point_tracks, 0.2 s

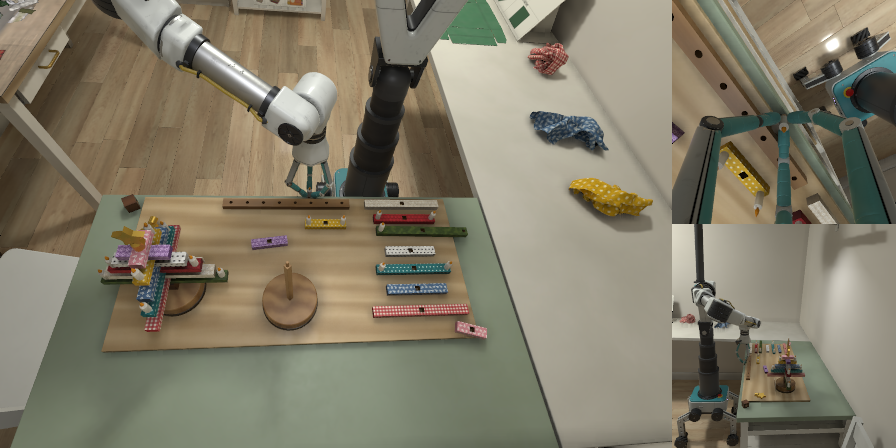R -70 -84 877, -9 51 85, 85 -41 33, 11, tips 0 -12 199, 10 6 199, -11 6 199. Base. Camera 740, 9 -51 -85
0: (309.5, 160.0, 0.774)
1: (303.0, 193.0, 0.872)
2: (313.4, 188.5, 0.882)
3: (0.000, -0.012, 0.199)
4: (0.010, 0.006, 0.199)
5: (-0.011, 0.006, 0.199)
base: (0.000, 0.000, 0.000)

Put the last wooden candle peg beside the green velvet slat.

0: (309.5, 160.0, 0.774)
1: (304.5, 192.4, 0.873)
2: (312.0, 189.2, 0.880)
3: (0.000, -0.008, 0.198)
4: (0.004, 0.002, 0.197)
5: (-0.005, 0.003, 0.197)
